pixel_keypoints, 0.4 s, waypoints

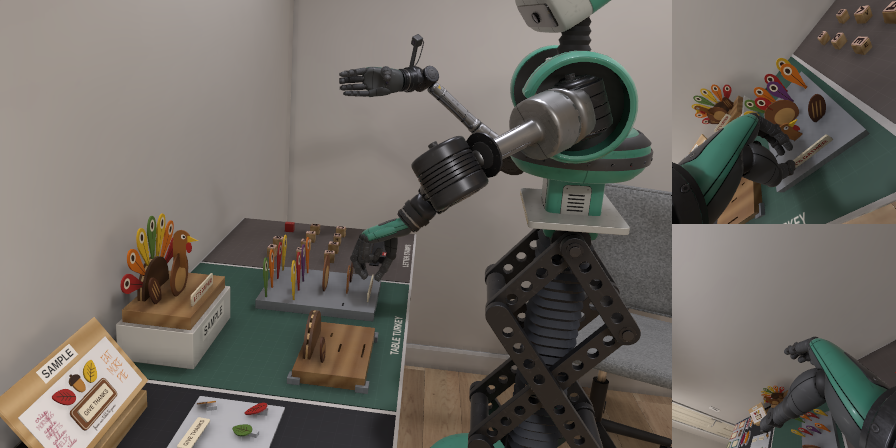R 73 -366 1592, -37 28 -89, -93 -11 35, 96, tips 15 -12 123, 21 106 124, 4 106 125, -13 107 122, -28 104 102. L 77 108 1384, -18 98 13, 97 19 -12, 14, tips 15 -33 124, 23 -61 126, 6 -61 125, -10 -40 66, -21 -39 60. Base. Camera 589, 5 -95 -30

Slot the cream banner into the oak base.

R543276500 L543511508543593508525587509t499500500i500500500m500500500r500500500l500500500 B500500500
